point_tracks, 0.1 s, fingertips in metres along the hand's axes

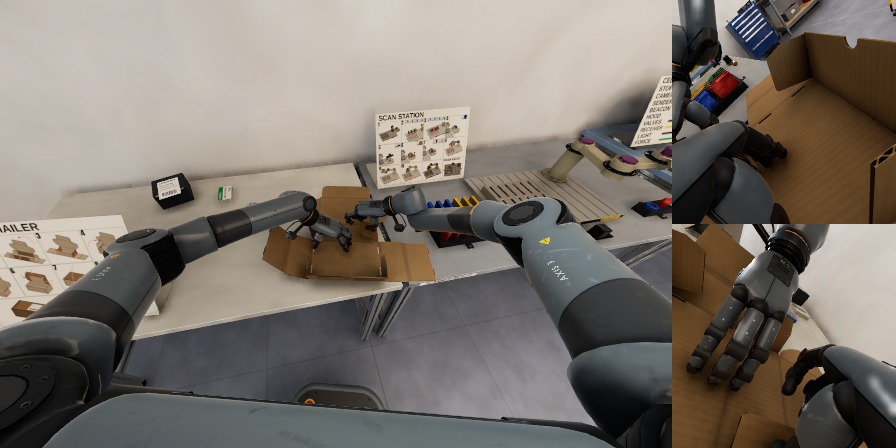R 86 6 823, -21 56 80, -91 -41 4, 27, tips 17 17 107, 27 77 109, 6 44 75, -13 40 67. L -17 77 786, 4 65 76, -100 0 5, 96, tips 17 12 122, 29 -104 124, 6 -107 124, -18 -107 121. Base. Head 4 50. Camera 664, 0 -65 -76
0: (369.3, 204.0, 0.728)
1: (364.2, 227.2, 0.823)
2: (352.4, 221.9, 0.824)
3 thumb: (0.017, 0.017, 0.107)
4 index: (0.027, 0.077, 0.109)
5 middle: (0.006, 0.044, 0.075)
6 ring: (-0.013, 0.040, 0.067)
10: (328.0, 222.9, 0.695)
11: (313.6, 244.9, 0.789)
12: (346.6, 245.1, 0.783)
13 thumb: (0.017, 0.012, 0.122)
14 index: (0.029, -0.104, 0.124)
15 middle: (0.006, -0.107, 0.124)
16 ring: (-0.018, -0.107, 0.121)
base: (0.000, 0.000, 0.000)
head: (0.065, 0.868)

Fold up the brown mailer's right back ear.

0: (377.4, 200.3, 0.717)
1: (371.3, 224.4, 0.812)
2: (359.1, 219.0, 0.814)
3 thumb: (0.017, 0.016, 0.108)
4 index: (0.027, 0.078, 0.109)
6 ring: (-0.013, 0.040, 0.066)
10: (328.3, 224.9, 0.703)
11: (313.7, 246.6, 0.796)
12: (346.4, 247.1, 0.791)
13 thumb: (0.017, 0.008, 0.123)
14 index: (0.029, -0.106, 0.124)
15 middle: (0.006, -0.109, 0.125)
16 ring: (-0.018, -0.106, 0.121)
base: (0.000, 0.000, -0.001)
